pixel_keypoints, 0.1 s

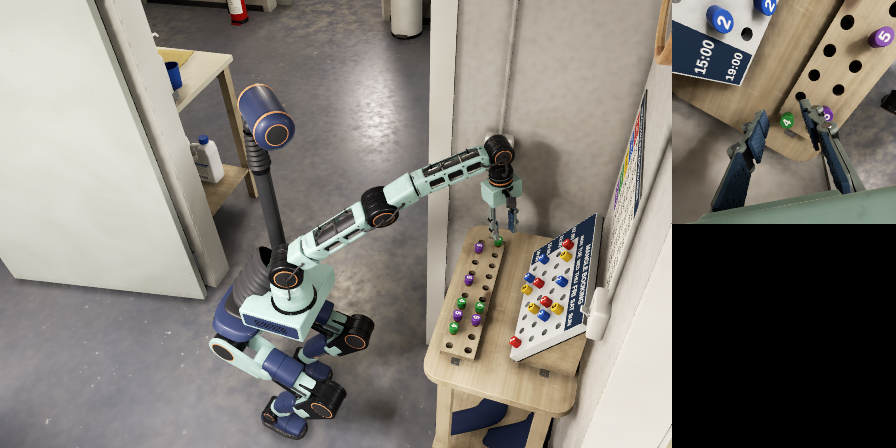R 491 15 1695, 23 74 64, -90 40 -14, 45. Base. Camera 2115, -10 -73 -68

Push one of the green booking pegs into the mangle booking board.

R664459507674499508655512508 B500500500
